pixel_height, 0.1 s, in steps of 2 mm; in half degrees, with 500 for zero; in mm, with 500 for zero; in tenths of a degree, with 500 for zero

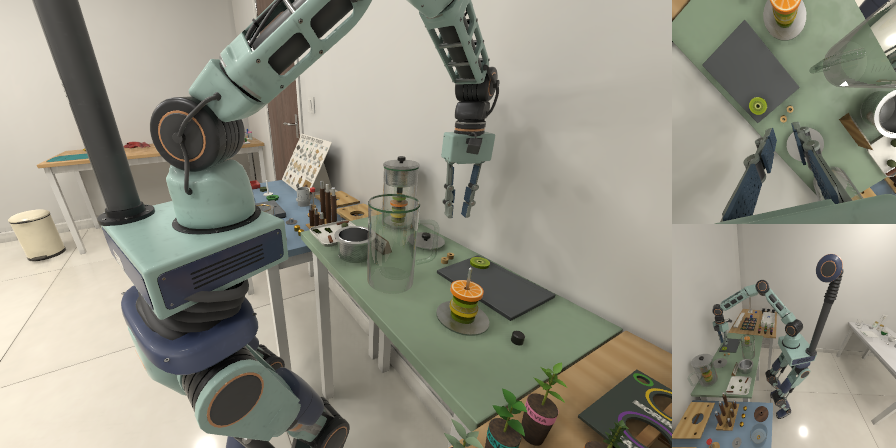R 297 274 701, 0 100 0, -100 0 -3, 30. Base. Camera 1205, -1 40 92, 100 3 0

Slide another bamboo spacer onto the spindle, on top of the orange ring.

R454223441500512499500
